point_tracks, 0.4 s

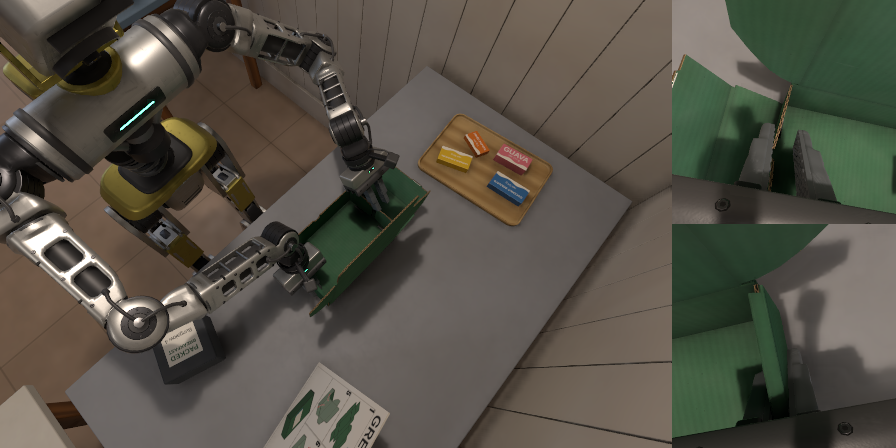R -53 159 907, 29 61 73, -70 66 -27, 8. L 106 -53 890, 40 68 61, -70 66 -27, 19. Base. Camera 926, 0 -38 -92
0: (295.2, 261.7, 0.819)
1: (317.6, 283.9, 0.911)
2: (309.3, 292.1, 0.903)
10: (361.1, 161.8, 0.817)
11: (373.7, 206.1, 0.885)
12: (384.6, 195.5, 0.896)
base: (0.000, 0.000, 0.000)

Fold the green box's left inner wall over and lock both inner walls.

0: (295.4, 262.2, 0.823)
1: (317.1, 284.8, 0.914)
2: (310.0, 291.9, 0.908)
10: (394.5, 133.9, 0.805)
11: (404.4, 179.7, 0.877)
12: (413.4, 171.0, 0.886)
